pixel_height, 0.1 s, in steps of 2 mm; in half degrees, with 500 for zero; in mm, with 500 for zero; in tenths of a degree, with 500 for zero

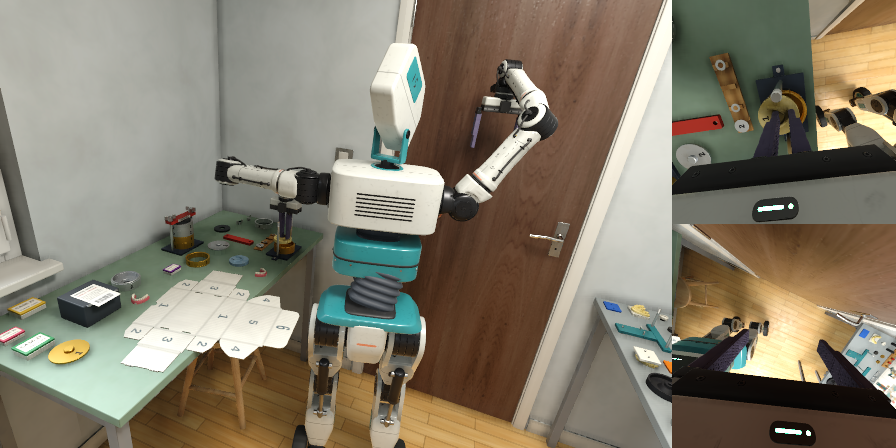R 588 208 1384, 0 100 0, 100 0 -9, 128. L -165 689 1515, 1 100 -1, 93 -1 -36, 17. Base. Camera 1566, 3 38 93, 100 -9 0

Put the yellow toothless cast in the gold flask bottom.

R491145679 L284235438500500500497 B500500500
